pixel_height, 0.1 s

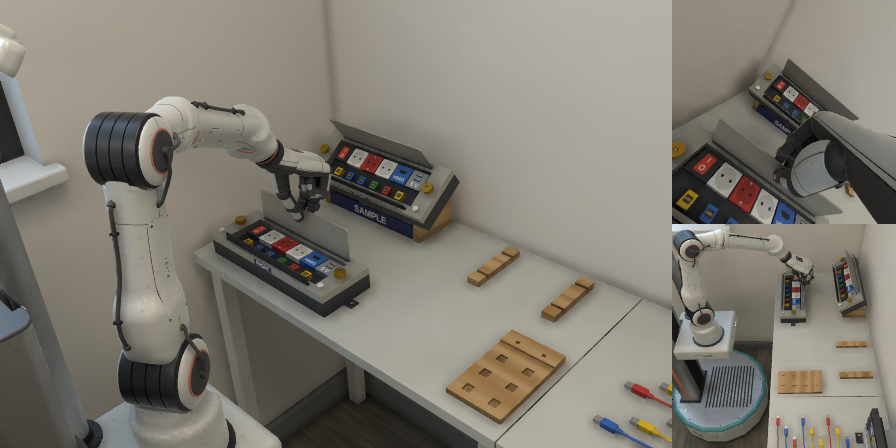R -138 805 1392, 3 100 2, 68 -3 73, 0, tips 21 57 176, 33 76 177, 9 74 177, -15 61 80, -31 60 73. Base. Camera 929, -4 52 85, 100 8 0

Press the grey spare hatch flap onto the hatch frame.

R301216111500500500500t506547475i495478489m497474483r500500499l501500500 B500500500
